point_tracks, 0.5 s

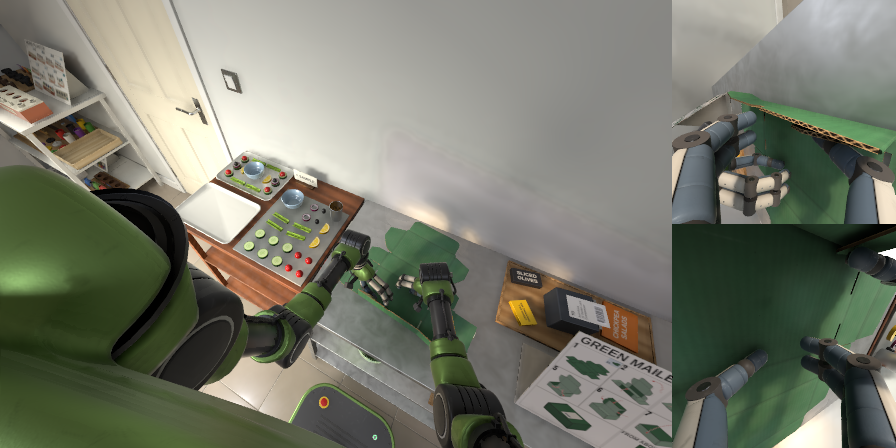R 256 229 980, -34 20 92, -81 -56 -18, 36, tips 0 -27 145, 12 26 146, -12 26 146. L 151 250 925, 55 82 16, -44 12 89, 60, tips 0 39 145, 12 -38 146, -12 -38 146. Base. Head 29 53. Camera 1814, 0 -60 -80
0: (427.9, 287.2, 0.869)
1: (411.9, 290.6, 0.985)
2: (400.1, 282.5, 0.975)
3: (0.000, -0.027, 0.145)
4: (0.012, 0.026, 0.146)
5: (-0.012, 0.026, 0.146)
10: (360.4, 268.7, 0.905)
11: (372.8, 295.2, 0.961)
12: (386.5, 298.1, 0.890)
13: (0.000, 0.039, 0.145)
14: (0.012, -0.038, 0.146)
15: (-0.012, -0.038, 0.146)
base: (0.000, 0.000, 0.000)
head: (0.513, 0.928)

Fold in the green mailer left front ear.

0: (426.2, 291.0, 0.879)
1: (412.1, 296.1, 0.996)
2: (396.1, 284.7, 0.981)
3: (0.000, -0.049, 0.147)
10: (352.5, 252.8, 0.940)
11: (366.8, 277.4, 0.999)
12: (380.5, 277.3, 0.931)
13: (0.000, 0.038, 0.145)
14: (0.012, -0.037, 0.146)
15: (-0.012, -0.037, 0.146)
